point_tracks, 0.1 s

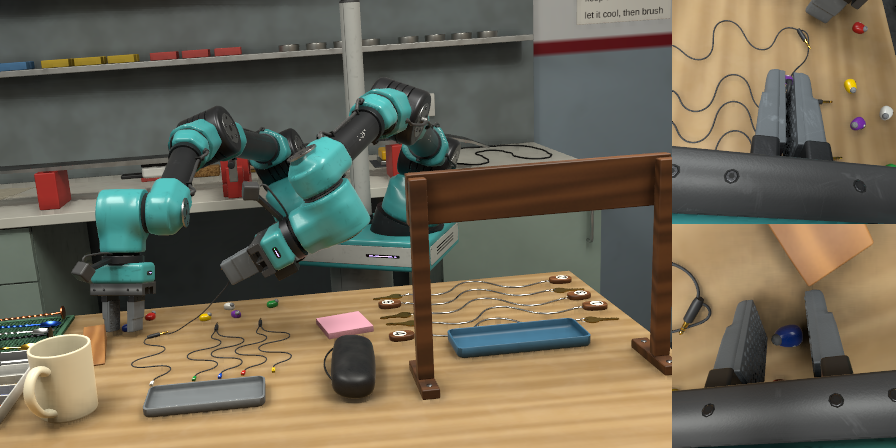R -361 170 1315, 1 100 -1, -98 2 21, 31. L -161 72 1219, -87 47 16, 5 -24 97, 4. Camera 466, -7 -97 -23
0: (122.0, 252.4, 1.317)
1: (136.5, 323.1, 1.310)
2: (109.1, 322.8, 1.321)
10: (298.2, 233.3, 1.199)
11: (234.1, 266.7, 1.230)
12: (231.3, 271.1, 1.207)

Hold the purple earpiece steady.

0: (122.4, 242.9, 1.316)
1: (138.1, 313.7, 1.308)
2: (108.1, 313.3, 1.320)
10: (298.1, 233.3, 1.199)
11: (233.8, 267.0, 1.229)
12: (231.5, 270.8, 1.209)
